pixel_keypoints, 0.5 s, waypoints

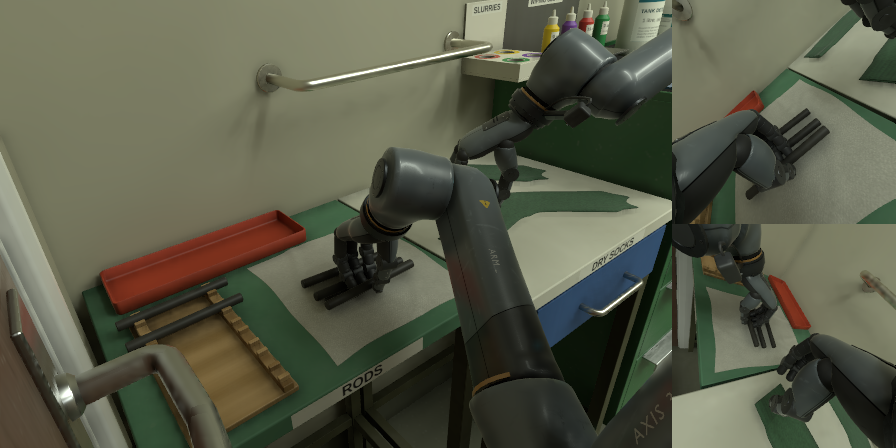R 222 -39 716, 8 87 49, -97 -5 24, 31, tips 17 23 123, 26 71 124, 6 71 125, -15 71 121. L 54 81 688, 6 88 47, 50 38 -78, 9, tips 17 -33 123, 25 -59 124, 6 -59 124, -13 -57 121. Camera 425, -7 -88 -48

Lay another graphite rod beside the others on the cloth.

R648348501661462500623460501t500500500i500499500m500500500r500500500 L526468519533578523526569512t500491497i499506498m500502499r500503499
